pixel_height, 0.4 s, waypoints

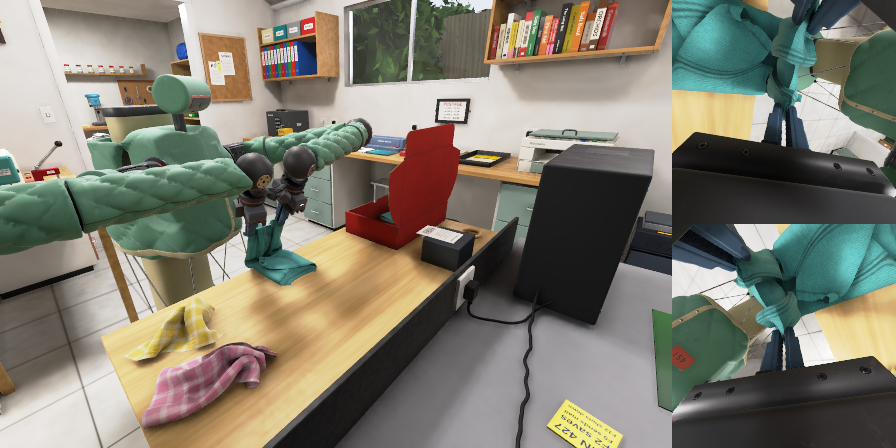R -251 350 790, -26 89 37, 42 45 -79, 6. L -180 352 865, -38 89 25, -65 -45 62, 7. Base. Camera 468, -1 39 92, 100 2 0

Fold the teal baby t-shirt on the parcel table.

R255237106507500507499 L285226104507500508499 B500500500
